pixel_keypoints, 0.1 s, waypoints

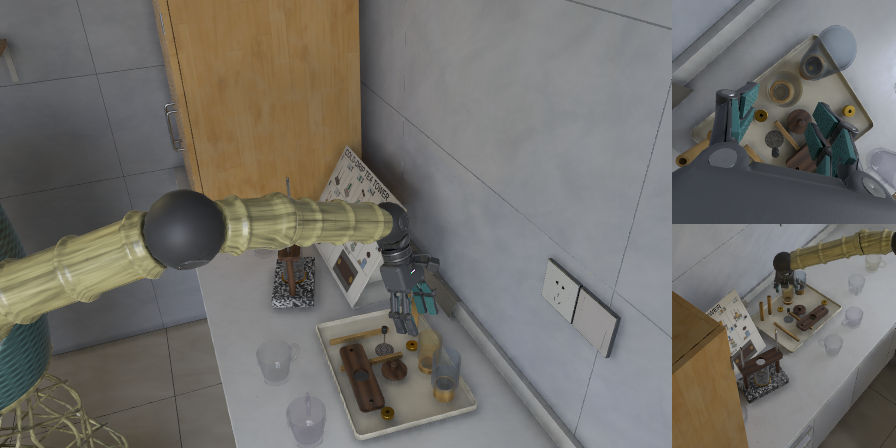R 177 205 1266, 30 90 31, -62 43 -66, 72. Camera 1775, -4 -84 -53

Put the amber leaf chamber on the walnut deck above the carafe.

R568570500595626498571659499
